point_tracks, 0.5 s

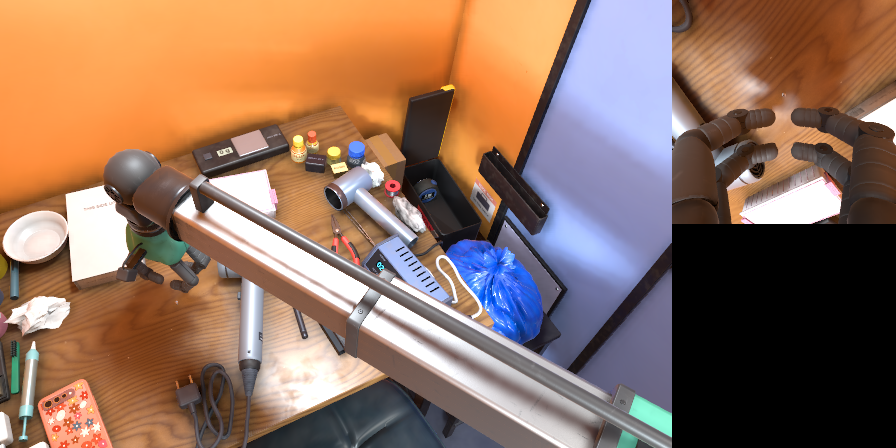R -267 86 957, -1 60 80, -94 -27 19, 13, tips 18 -14 131, 18 14 130, -18 14 130, -18 -14 130. Camera 1236, 1 -60 -80
0: (155.3, 232.4, 0.861)
1: (181.6, 277.9, 0.954)
2: (164.1, 272.1, 0.960)
3: (0.018, -0.014, 0.131)
4: (0.018, 0.014, 0.130)
5: (-0.018, 0.014, 0.130)
6: (-0.018, -0.014, 0.130)

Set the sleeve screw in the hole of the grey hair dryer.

0: (160.0, 243.6, 0.884)
1: (185.3, 286.9, 0.977)
2: (168.0, 281.2, 0.983)
3: (0.018, -0.014, 0.130)
6: (-0.018, -0.015, 0.131)
